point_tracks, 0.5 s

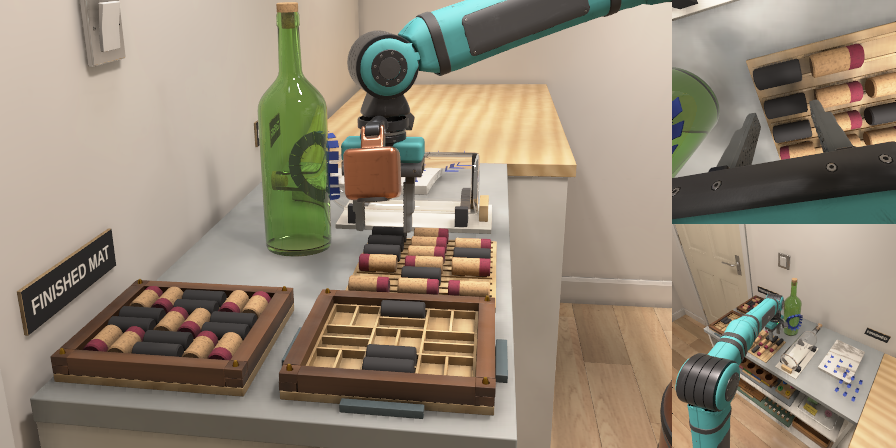R 69 -3 1116, 3 95 31, 98 4 -20, 57. Camera 405, -3 -95 -32
0: (382.1, 138.8, 1.078)
1: (356.6, 220.2, 1.123)
2: (409.8, 222.0, 1.108)

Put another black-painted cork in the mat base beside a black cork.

0: (381.9, 148.6, 1.082)
1: (356.6, 229.2, 1.128)
2: (409.6, 231.2, 1.112)
